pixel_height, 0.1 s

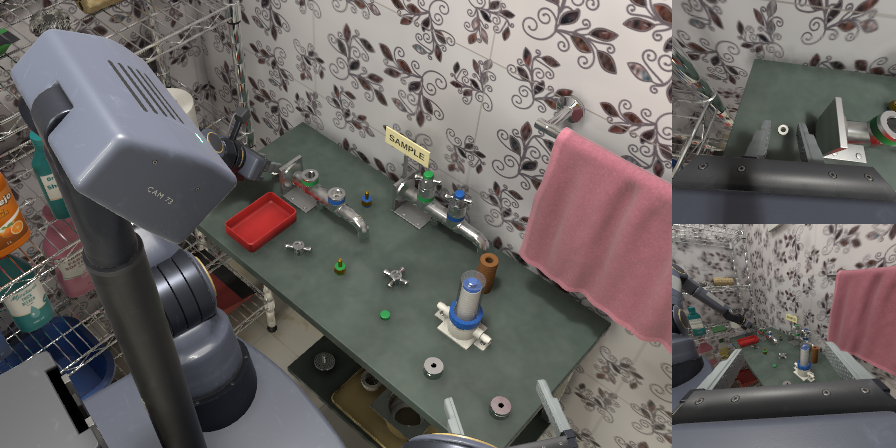R 199 829 438, -18 7 98, 98 -6 18, 110. L -149 1075 1128, 49 67 56, 75 0 -66, 34. Base. Camera 1123, 0 75 66, 100 0 0

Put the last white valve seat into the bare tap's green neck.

R496399294 L271167027 B500500500
